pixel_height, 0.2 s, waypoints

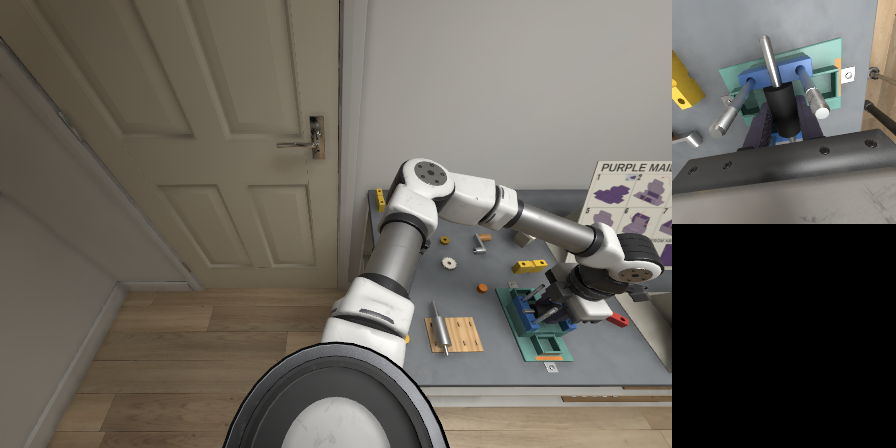R 483 600 243, 0 100 0, 0 0 -100, 31. Base. Head 0 50. Camera 671, 0 77 64, 100 0 0

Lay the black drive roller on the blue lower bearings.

R546310071500500499513
